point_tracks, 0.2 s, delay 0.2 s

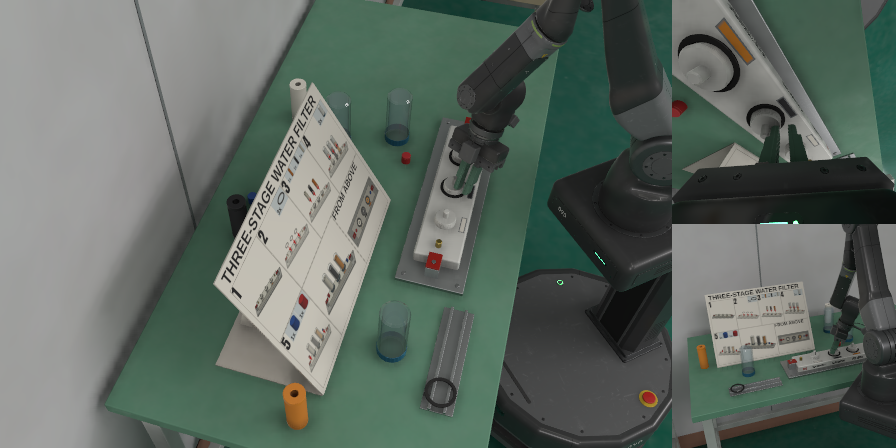R 269 -80 1545, -22 78 58, 71 53 -45, 12. Base. Camera 1248, -1 -61 -79
0: (481.6, 136.4, 1.475)
1: (456.6, 181.2, 1.552)
2: (468.5, 188.9, 1.538)
base: (0.000, 0.000, 0.000)

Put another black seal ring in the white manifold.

0: (483.2, 135.4, 1.440)
1: (457.6, 180.7, 1.518)
2: (469.6, 188.7, 1.504)
